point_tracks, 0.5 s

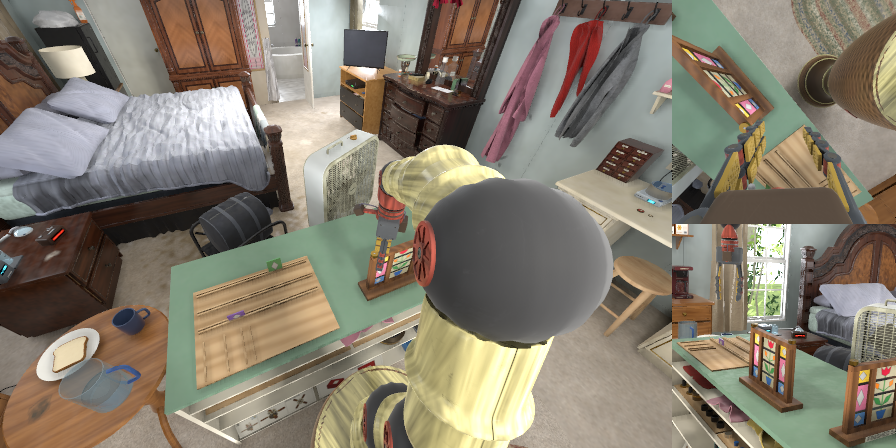R 136 97 766, -1 72 69, -24 67 -70, 60. Base. Camera 950, 0 -73 -69
0: (386.1, 227.0, 0.683)
1: (381.7, 245.5, 0.794)
2: (378.5, 265.9, 0.738)
base: (0.000, 0.000, 0.000)

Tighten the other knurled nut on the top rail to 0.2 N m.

0: (386.3, 226.6, 0.684)
1: (381.9, 245.3, 0.795)
2: (378.8, 265.6, 0.739)
